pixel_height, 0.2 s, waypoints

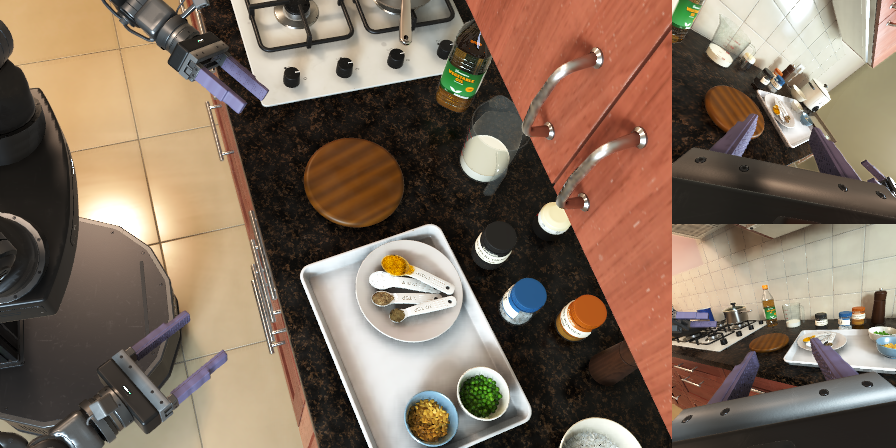R -108 1066 316, 71 11 69, 70 -7 -71, 76. L -58 1064 763, 78 19 -59, -42 -54 -73, 76. Camera 1242, 8 90 44, 100 -9 0

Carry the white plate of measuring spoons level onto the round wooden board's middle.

R229340164473486483483 L262122163493497524483
